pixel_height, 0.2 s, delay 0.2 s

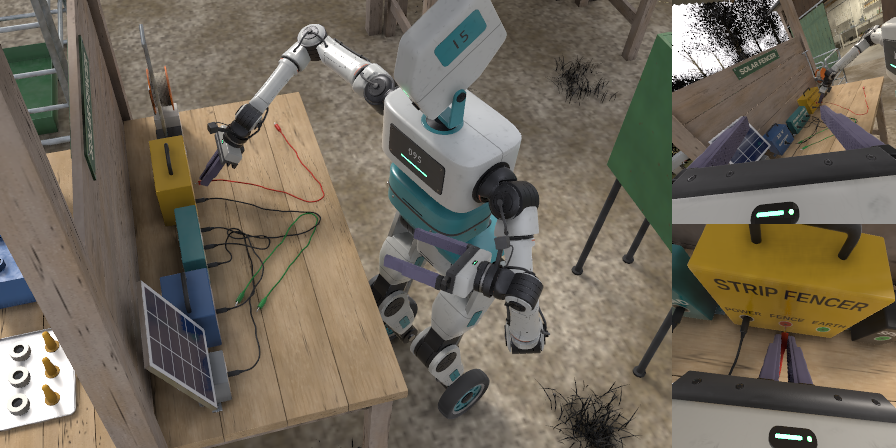R -397 1537 1529, -57 81 -15, -26 -1 97, 11. L 143 1168 959, -85 11 52, 52 32 79, 128. Base. Camera 1592, 0 75 66, 100 0 0

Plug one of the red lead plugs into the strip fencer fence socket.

R201179056500500500489 L405247424 B500500500
